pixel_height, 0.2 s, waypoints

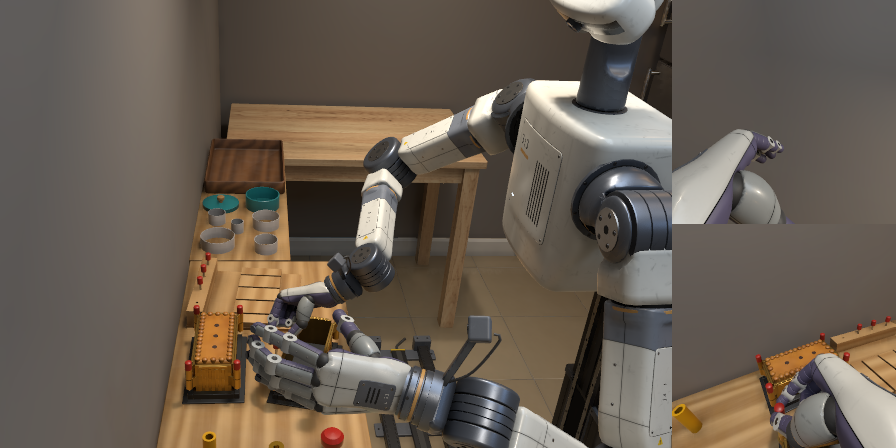R -62 811 1040, -38 74 -55, -83 0 56, 0, tips 15 37 124, 16 59 125, 6 45 63, -10 42 56, -22 41 51. L -12 480 643, -61 -3 79, 78 19 60, 96, tips 15 12 123, 21 -106 124, 4 -106 125, -13 -107 122, -28 -104 102. Base. Camera 953, 3 47 88, 100 -6 0

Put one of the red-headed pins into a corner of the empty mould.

R277342135500500500501t503527487i505474488m500499500r500500500l500500500 L301325474 B500500500
